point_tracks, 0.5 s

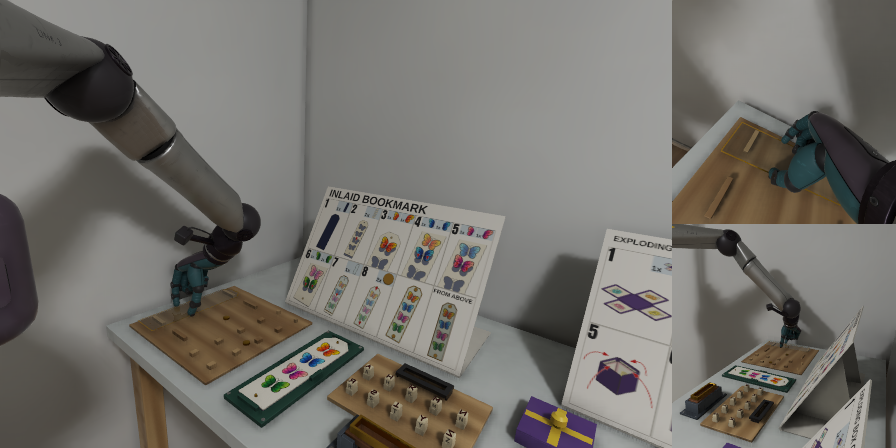R -327 174 815, -21 98 6, -78 -20 59, 27, tips 15 17 124, 15 76 125, 6 44 74, -10 40 66, -21 39 60. Base. Camera 423, 4 -96 -26
0: (193.4, 249.7, 0.808)
1: (189.3, 307.5, 0.801)
2: (177.4, 300.2, 0.829)
3: (0.015, 0.017, 0.124)
4: (0.015, 0.076, 0.125)
5: (0.006, 0.044, 0.074)
6: (-0.010, 0.040, 0.066)
7: (-0.021, 0.039, 0.060)
base: (0.000, 0.000, 0.000)

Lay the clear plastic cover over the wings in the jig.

0: (193.2, 248.7, 0.806)
1: (186.8, 305.2, 0.805)
2: (179.2, 300.6, 0.823)
3: (0.015, 0.027, 0.123)
4: (0.015, 0.065, 0.124)
5: (0.006, 0.044, 0.069)
6: (-0.010, 0.040, 0.061)
7: (-0.020, 0.040, 0.055)
